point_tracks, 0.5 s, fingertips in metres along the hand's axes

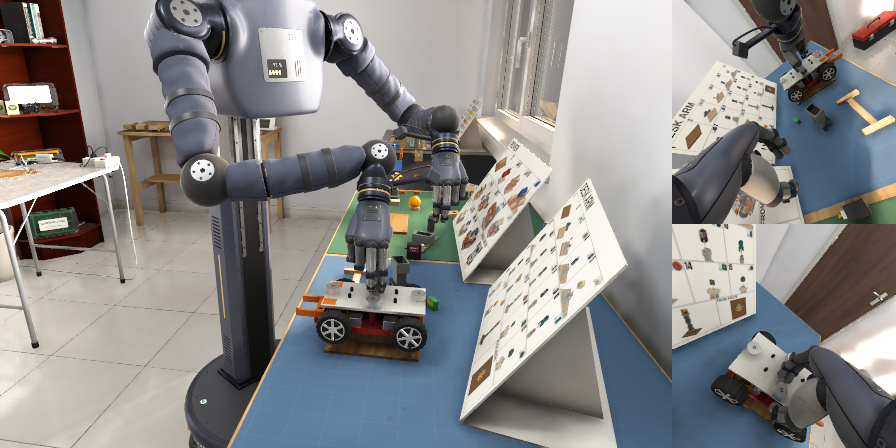R 74 98 817, 0 94 33, -16 33 -93, 37, tips 15 21 124, 24 73 125, 6 72 125, -10 40 66, -21 39 59. L 232 -25 1039, 0 94 33, 7 -33 94, 37, tips 14 -20 125, 23 -73 125, 7 -73 125, -10 -40 66, -21 -39 59. Base. Camera 1216, 0 -94 -33
0: (378.6, 213.9, 0.777)
1: (377.8, 271.0, 0.843)
2: (375.3, 284.8, 0.791)
3 thumb: (0.015, 0.021, 0.124)
4 index: (0.024, 0.073, 0.125)
5 middle: (0.006, 0.072, 0.125)
6 ring: (-0.010, 0.040, 0.066)
7 little: (-0.021, 0.039, 0.059)
10: (441.0, 160.0, 0.999)
11: (435.4, 208.4, 1.066)
12: (439.0, 216.2, 1.012)
13 thumb: (0.014, -0.020, 0.125)
14 index: (0.023, -0.073, 0.125)
15 middle: (0.007, -0.073, 0.125)
16 ring: (-0.010, -0.040, 0.066)
17 little: (-0.021, -0.039, 0.059)
base: (0.000, 0.000, 0.000)

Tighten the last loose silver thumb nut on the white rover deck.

0: (378.7, 213.9, 0.777)
1: (377.2, 275.0, 0.827)
2: (376.1, 280.5, 0.806)
3 thumb: (0.017, 0.047, 0.118)
4 index: (0.022, 0.057, 0.123)
5 middle: (0.005, 0.056, 0.122)
6 ring: (-0.010, 0.040, 0.063)
7 little: (-0.020, 0.039, 0.057)
13 thumb: (0.015, -0.020, 0.125)
17 little: (-0.021, -0.039, 0.060)
